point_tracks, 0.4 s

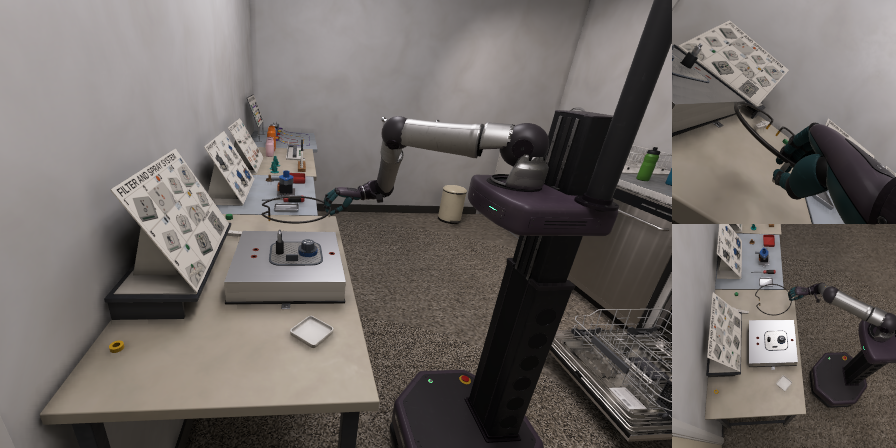R -22 -52 1398, -64 74 21, -75 -55 -37, 4, tips 16 37 124, 20 59 125, 3 54 125, -12 64 121, -27 69 109. Base. Camera 589, 6 -92 -40
0: (349.1, 186.9, 1.372)
1: (331.7, 211.6, 1.402)
2: (327.0, 208.2, 1.393)
3: (0.016, 0.037, 0.124)
4: (0.020, 0.059, 0.125)
5: (0.003, 0.054, 0.125)
6: (-0.012, 0.064, 0.121)
7: (-0.027, 0.069, 0.109)
base: (0.000, 0.000, 0.000)

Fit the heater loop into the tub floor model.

0: (349.5, 186.5, 1.372)
1: (331.3, 210.6, 1.400)
2: (327.5, 207.7, 1.393)
3: (0.014, 0.054, 0.117)
4: (0.021, 0.049, 0.121)
5: (0.004, 0.049, 0.122)
6: (-0.012, 0.063, 0.121)
7: (-0.028, 0.068, 0.109)
